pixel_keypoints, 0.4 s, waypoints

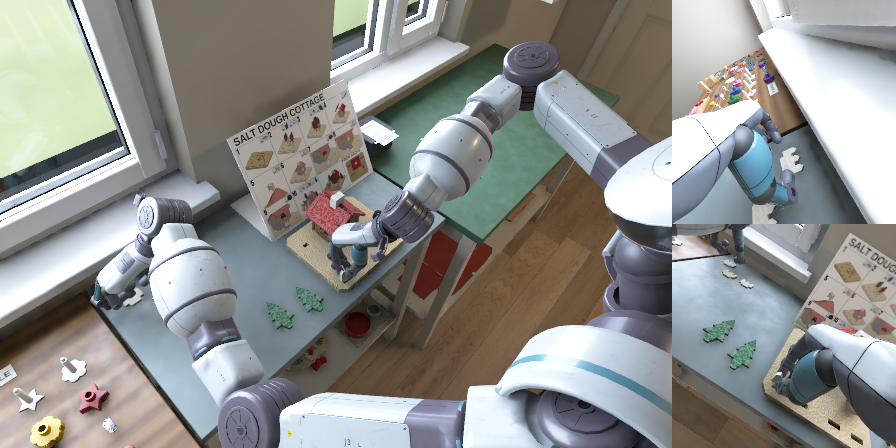R 29 113 1052, -5 75 66, -79 -43 44, 2, tips 24 50 152, 30 74 153, 6 70 152. L -480 164 1007, -16 58 80, 67 -53 52, 33, tips 23 -22 138, 23 -95 140, 9 -55 93. Base. Camera 926, 6 -66 -75

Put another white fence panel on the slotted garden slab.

R514513500513569501508565498t501519493i500488495m500491495 L284567503308593504284616501t500501500i500500500m500500500 B500500500
